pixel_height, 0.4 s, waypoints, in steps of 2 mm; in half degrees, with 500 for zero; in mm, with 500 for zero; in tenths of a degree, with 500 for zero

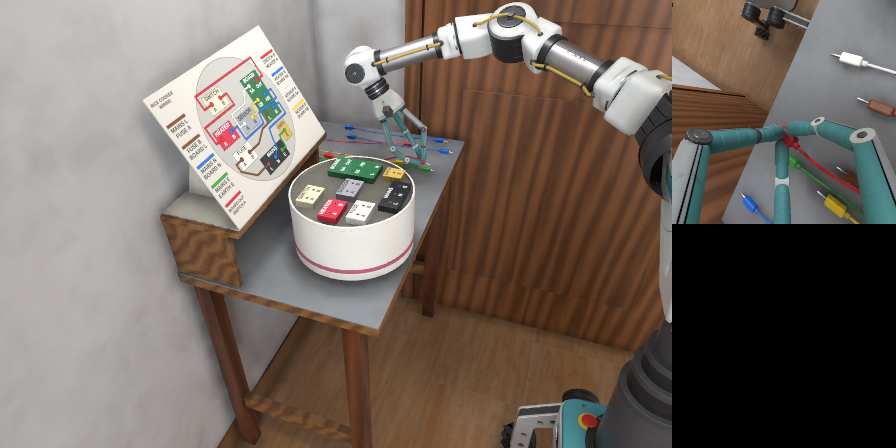R 176 745 1221, 50 83 -24, -72 55 41, 5, tips 0 -6 197, 9 3 198, -10 3 198. Base. Camera 1553, -4 61 79, 100 7 0

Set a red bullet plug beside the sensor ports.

R401136430534509518501t500505498i478493491m523493490 B500500500
